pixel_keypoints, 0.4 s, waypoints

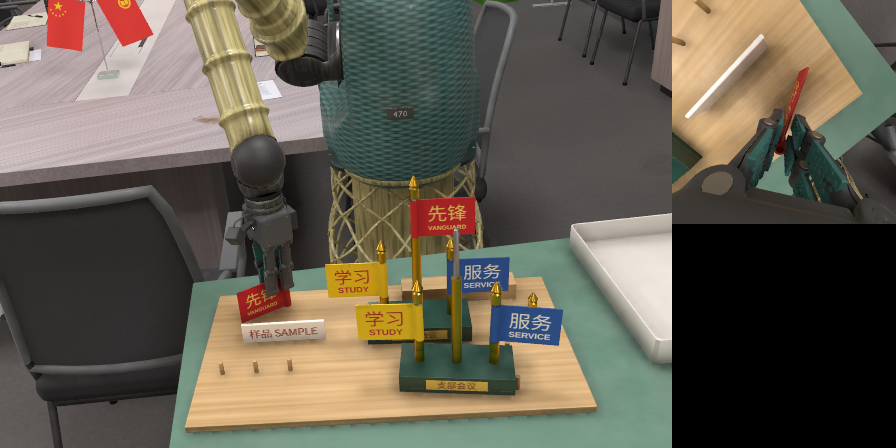R -106 99 1276, 8 87 49, -51 -38 77, 13. Base. Camera 765, -8 -87 -48

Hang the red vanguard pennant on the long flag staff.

R434422456446520462438515453 B500500500
